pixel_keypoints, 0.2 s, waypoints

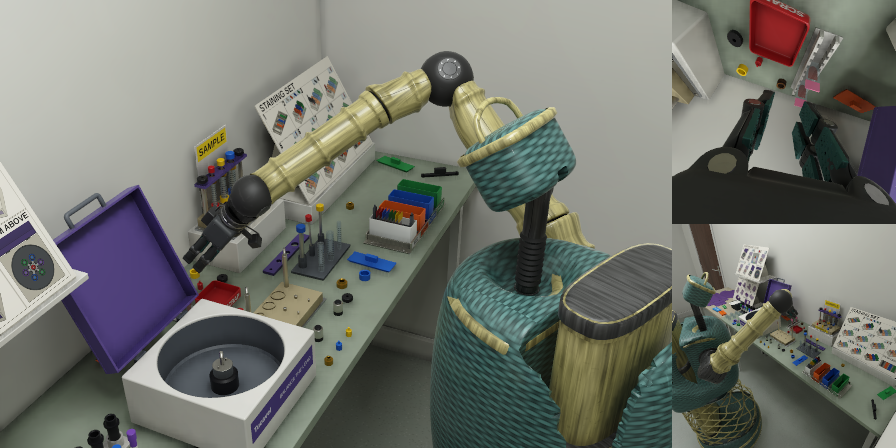R -302 70 1772, -56 55 62, -39 49 -78, 36. Base. Camera 1922, -2 -86 -52

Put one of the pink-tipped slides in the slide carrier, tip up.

R375517494357550494342570493 B500500500
